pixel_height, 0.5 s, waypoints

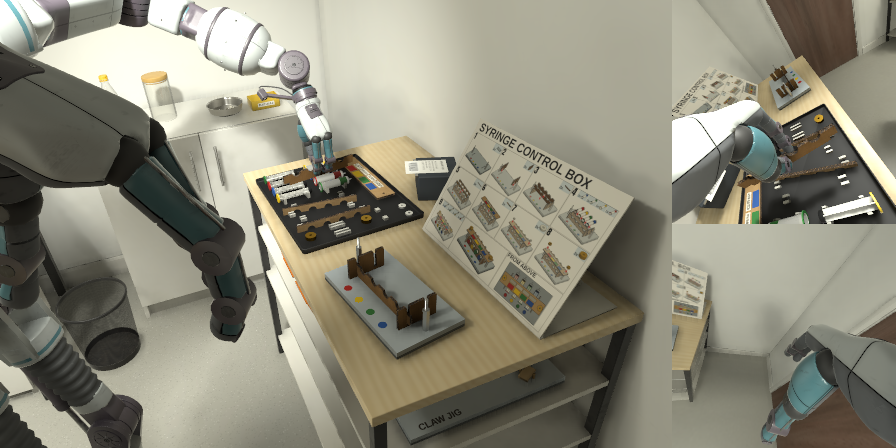R -146 194 241, 0 100 0, 99 0 -14, 119, tips 21 -14 152, 30 130 154, 6 130 155. L -89 598 1205, 2 100 1, -51 0 86, 2, tips 21 -47 153, 34 -69 155, 9 -69 154. Base. Camera 729, -4 54 84, 100 7 0

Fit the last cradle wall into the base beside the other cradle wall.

R122289534t500500500 L343189137502432490498t501491497i499505498m500504499 B500500500
